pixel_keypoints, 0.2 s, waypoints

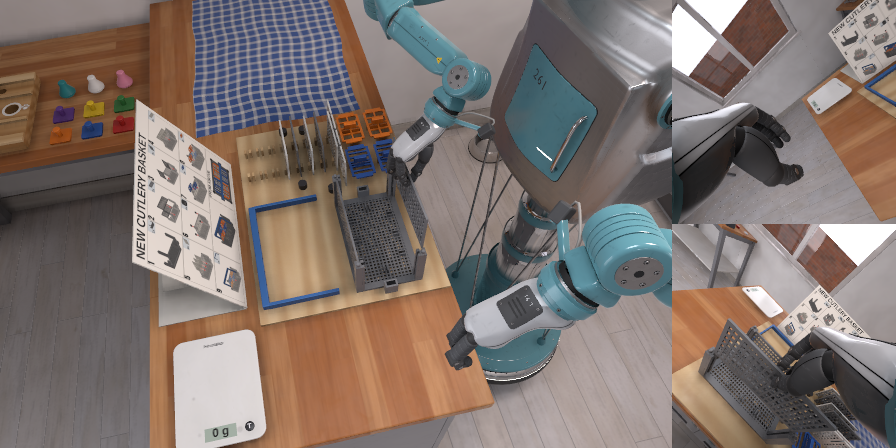R 146 -91 1034, 4 62 79, -93 31 -20, 0, tips 14 39 125, 21 53 125, 2 51 124. L 186 152 652, 5 56 83, 94 -30 15, 40, tips 15 -19 124, 21 -74 125, 4 -74 125. Base. Camera 1027, -5 -56 -83

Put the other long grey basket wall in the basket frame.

R576364500t498521491i500487494m503490494 L666617500664667499626689500t500500500i500500500m500500500
